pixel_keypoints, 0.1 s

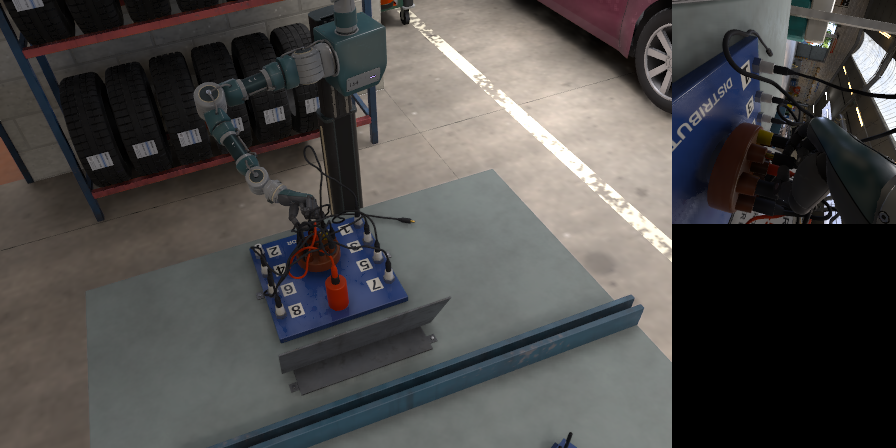R -71 14 1734, 33 89 -31, 94 -32 7, 3, tips 16 33 106, 18 58 108, 6 45 63, -10 43 56, -22 42 51. Base. Camera 1283, -9 -73 -68

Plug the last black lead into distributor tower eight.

R463455502473509503477507502t503518490i504482489m500500500r500500500l500500500 B500500500
